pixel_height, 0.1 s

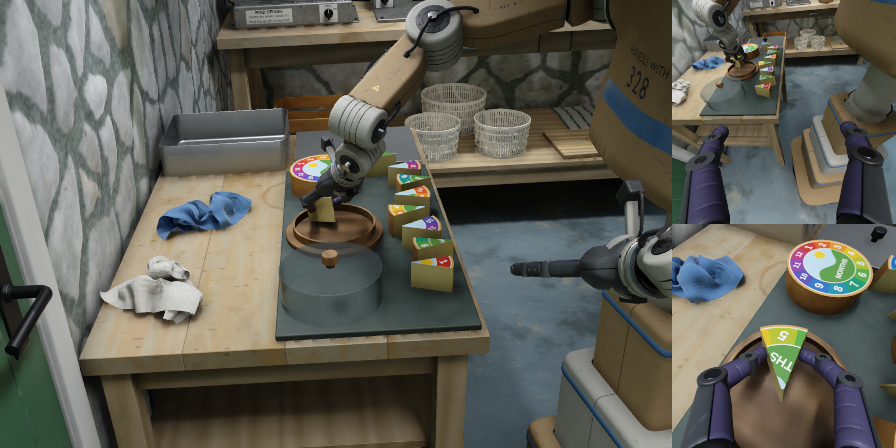R -50 641 1275, -30 72 62, 90 0 43, 34, tips 0 -27 146, 0 24 146. L 269 459 724, -10 51 85, 99 4 10, 126, tips 0 75 146, 0 -74 147. Base. Camera 707, -2 47 88, 100 4 0

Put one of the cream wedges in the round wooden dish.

R324206060522490512485t500508498i500487496 L581265248500500500500 B500500500
